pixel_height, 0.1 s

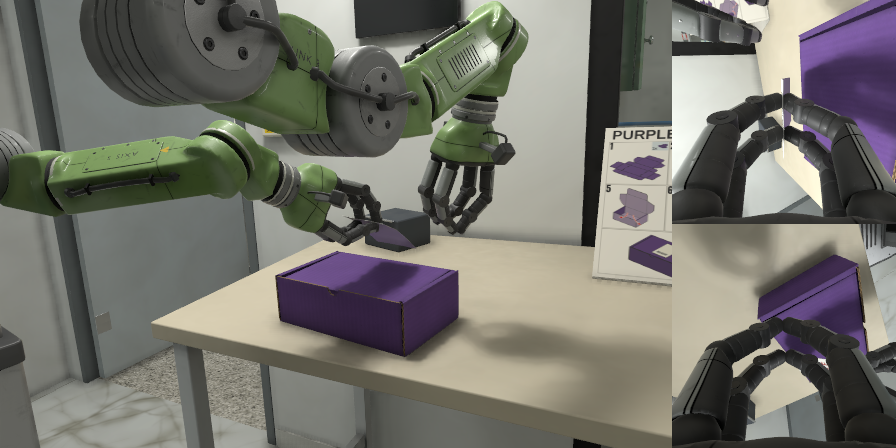R 156 181 774, -19 97 15, -90 -11 -41, 0, tips 19 -7 146, 18 6 146, -18 7 146, -18 -5 146. L 31 180 797, 69 47 55, -37 88 -29, 0, tips 18 4 146, 18 -8 147, -18 -6 146, -18 6 146. Base. Camera 352, -1 22 97, 100 6 0

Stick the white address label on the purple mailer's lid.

R433221165497501495500t500502499i500495498m500496498r500505498 L363234150500501500500t500492496i500514493m500510495r500489495 B500500500
